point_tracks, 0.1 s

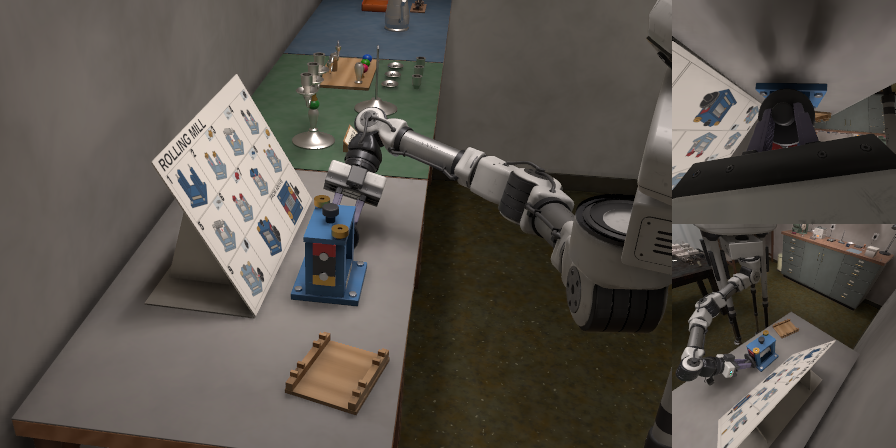R 7 7 1471, -30 89 -34, 95 32 -2, 28. Base. Camera 788, 1 -87 -49
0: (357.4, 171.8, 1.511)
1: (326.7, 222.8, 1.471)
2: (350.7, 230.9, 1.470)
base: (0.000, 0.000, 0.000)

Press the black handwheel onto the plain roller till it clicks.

0: (356.1, 172.9, 1.509)
1: (333.0, 226.2, 1.466)
2: (343.4, 229.5, 1.466)
base: (0.000, 0.000, 0.001)
